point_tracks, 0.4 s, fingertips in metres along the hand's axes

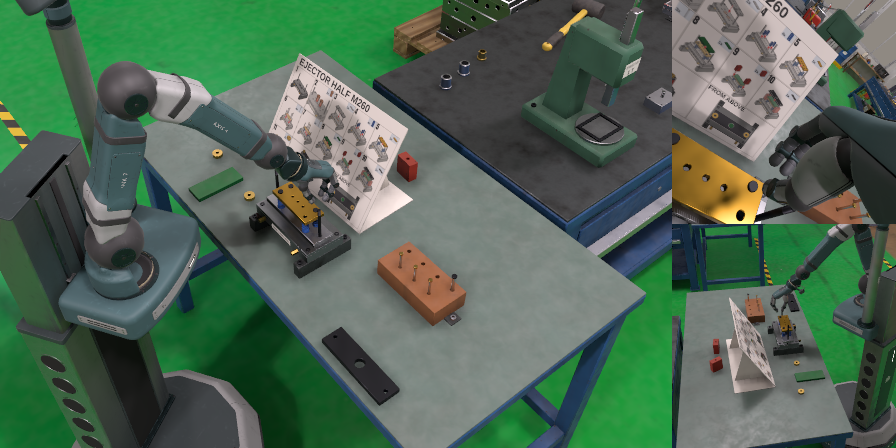R -43 -64 1764, 2 67 74, 87 -37 32, 14, tips 15 32 124, 24 61 125, 6 62 126. Base. Camera 1411, -1 -69 -72
0: (314.4, 157.8, 1.675)
1: (310.1, 198.1, 1.759)
2: (322.9, 192.8, 1.769)
3 thumb: (0.015, 0.032, 0.124)
4 index: (0.024, 0.061, 0.125)
5 middle: (0.006, 0.062, 0.126)
base: (0.000, 0.000, 0.000)

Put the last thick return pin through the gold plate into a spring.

0: (346.8, 159.5, 1.655)
1: (340.1, 200.4, 1.739)
2: (354.6, 195.5, 1.748)
3 thumb: (0.015, 0.031, 0.124)
4 index: (0.024, 0.062, 0.125)
5 middle: (0.006, 0.063, 0.125)
